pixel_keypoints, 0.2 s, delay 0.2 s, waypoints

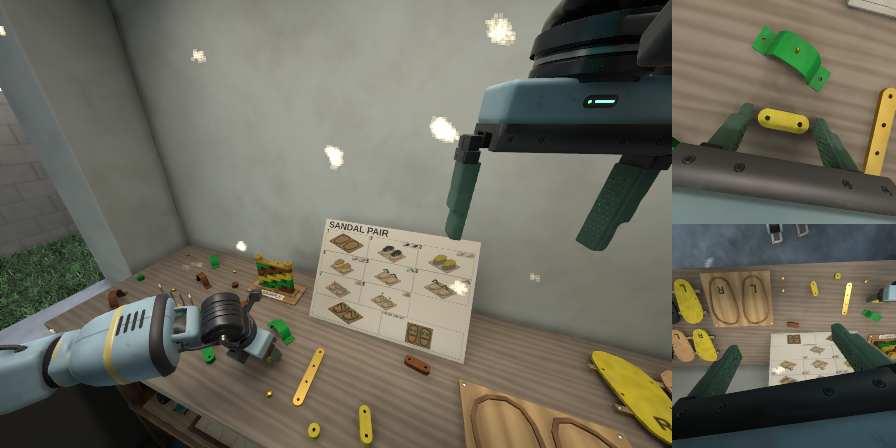R 178 6 214, 0 90 43, -99 -7 15, 110. L -181 319 564, 14 69 71, 92 17 -35, 74. Base. Camera 548, 0 -90 -43

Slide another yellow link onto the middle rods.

R742286495762514497612499498 L407663500437693512419681489 B500500500
